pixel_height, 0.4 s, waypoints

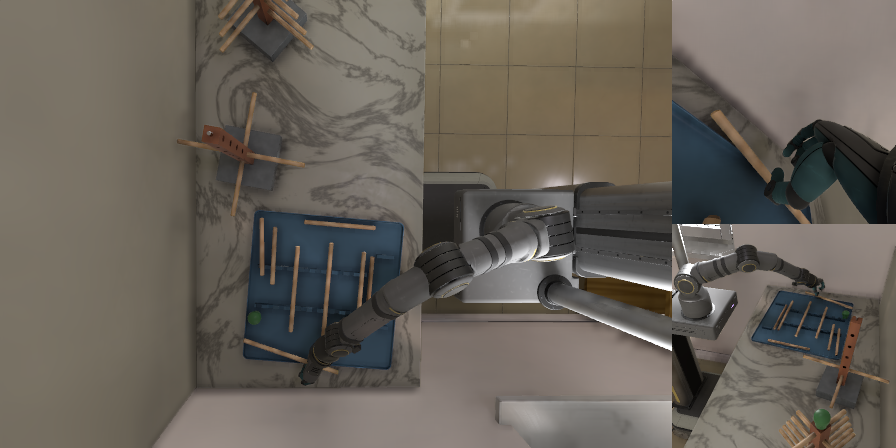R -53 1052 -415, -29 95 -10, -37 -20 -91, 10, tips 15 23 90, 14 56 91, 5 36 63. Base. Camera 1106, 3 100 -3, 100 -3 0

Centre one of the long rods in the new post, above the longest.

R304361015500495501500t500499500i500500500m500500501 B500500500
